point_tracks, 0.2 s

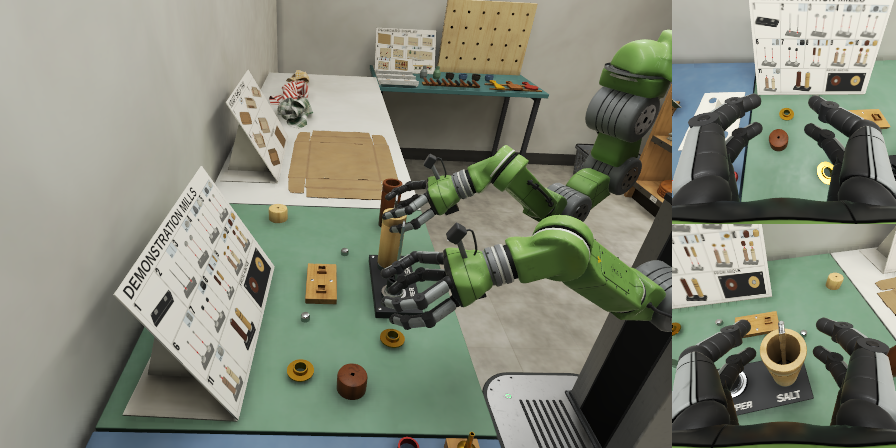R 129 -27 1022, -86 34 37, 16 -51 84, 71, tips 18 -44 147, 18 43 146, -18 43 147, -18 -43 146. L 91 112 714, -92 31 26, 6 -52 85, 51, tips 18 34 146, 18 -33 147, -18 -34 146, -18 34 146. Base. Camera 1480, 5 -85 -52
0: (442.6, 191.2, 0.977)
1: (391.1, 221.1, 0.983)
2: (393.3, 201.4, 1.060)
3: (0.018, -0.044, 0.147)
4: (0.018, 0.043, 0.146)
5: (-0.018, 0.043, 0.147)
6: (-0.018, -0.043, 0.146)
10: (468.0, 272.5, 0.684)
11: (391.7, 279.6, 0.745)
12: (393.7, 309.0, 0.684)
13: (0.018, 0.034, 0.146)
14: (0.018, -0.033, 0.147)
15: (-0.018, -0.034, 0.146)
16: (-0.018, 0.034, 0.146)
base: (0.000, 0.000, 0.000)

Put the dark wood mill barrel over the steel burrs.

0: (454.2, 185.2, 0.968)
1: (402.2, 215.7, 0.973)
2: (403.3, 196.1, 1.050)
4: (0.018, 0.044, 0.146)
5: (-0.018, 0.044, 0.147)
6: (-0.018, -0.043, 0.147)
10: (468.0, 272.4, 0.684)
11: (391.8, 279.5, 0.745)
12: (393.8, 309.0, 0.684)
14: (0.018, -0.033, 0.146)
